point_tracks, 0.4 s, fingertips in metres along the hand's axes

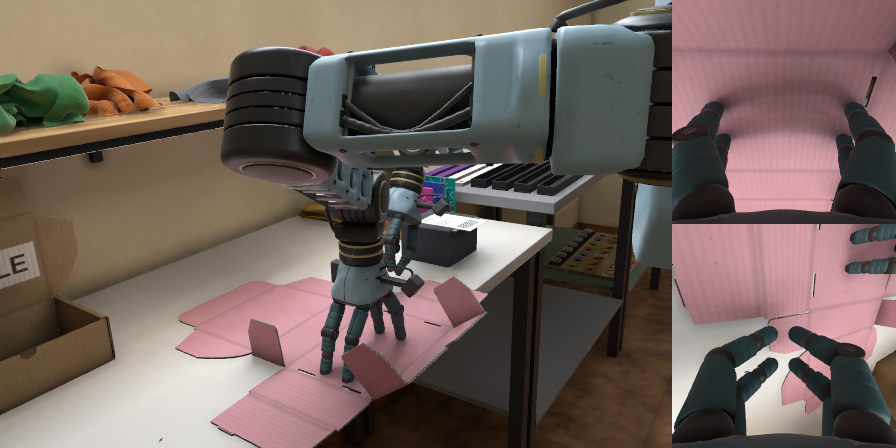R 89 70 1032, -25 96 -13, -55 -25 -79, 9, tips 19 -13 131, 19 12 130, -19 12 130, -19 -14 131. L 41 175 828, 5 95 30, -61 26 -75, 112, tips 19 66 131, 19 -66 131, -19 -66 131, -19 66 132. Base. Camera 428, -5 -95 -30
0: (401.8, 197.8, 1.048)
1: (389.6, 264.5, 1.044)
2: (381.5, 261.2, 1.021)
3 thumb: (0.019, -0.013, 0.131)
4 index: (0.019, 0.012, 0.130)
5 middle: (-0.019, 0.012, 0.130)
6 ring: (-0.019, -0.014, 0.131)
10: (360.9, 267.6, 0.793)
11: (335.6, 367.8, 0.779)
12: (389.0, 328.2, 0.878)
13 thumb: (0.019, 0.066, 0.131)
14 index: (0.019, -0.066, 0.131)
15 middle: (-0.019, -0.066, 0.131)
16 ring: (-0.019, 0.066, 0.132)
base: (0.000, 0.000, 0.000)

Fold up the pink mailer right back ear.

0: (399.1, 199.9, 1.053)
1: (386.8, 266.4, 1.052)
2: (377.8, 262.8, 1.026)
3 thumb: (0.019, -0.014, 0.131)
4 index: (0.019, 0.014, 0.131)
5 middle: (-0.019, 0.014, 0.131)
10: (361.0, 272.6, 0.794)
11: (338.5, 370.9, 0.784)
12: (387.4, 334.1, 0.875)
13 thumb: (0.018, 0.062, 0.132)
14 index: (0.019, -0.061, 0.133)
15 middle: (-0.019, -0.063, 0.133)
16 ring: (-0.019, 0.062, 0.133)
